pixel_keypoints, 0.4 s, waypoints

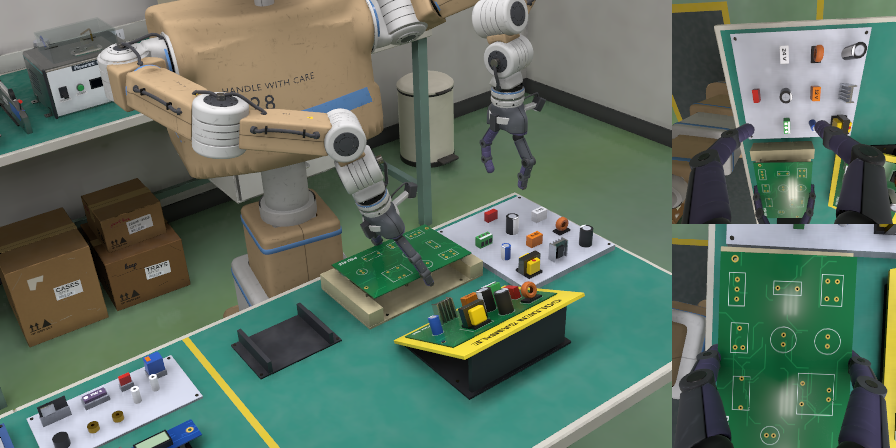R 124 71 1538, 37 69 62, 54 39 -75, 126, tips 0 -76 144, 0 76 144. L 326 -97 1584, 8 86 51, 54 39 -75, 71, tips 0 44 146, 0 -43 147. Base. Camera 898, -8 -86 -51

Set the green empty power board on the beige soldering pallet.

R545496503544538502589587505t500536508i500450507 L669338500685437499651411501t500500500i500500500 B500500500
